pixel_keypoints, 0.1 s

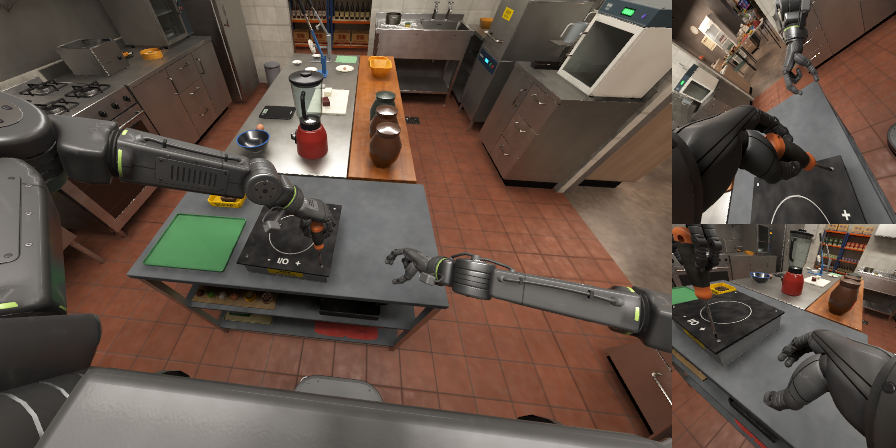R 153 126 600, -52 57 64, -11 -78 61, 44, tips 13 11 105, 20 68 105, 6 68 105, -8 34 55, -18 33 50. L -45 24 565, -2 62 79, -98 14 -13, 25, tips 13 -19 104, 20 -56 105, 5 -58 106, -9 -36 47, -18 -35 43. Base. Head 6 52. Camera 721, 0 -62 -78

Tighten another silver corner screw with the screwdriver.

R591535501t500500500i500500500r500500499l500500500 L479462494477518489487510497t501481495i499509497m500510496r500500500l500500500 B500500500
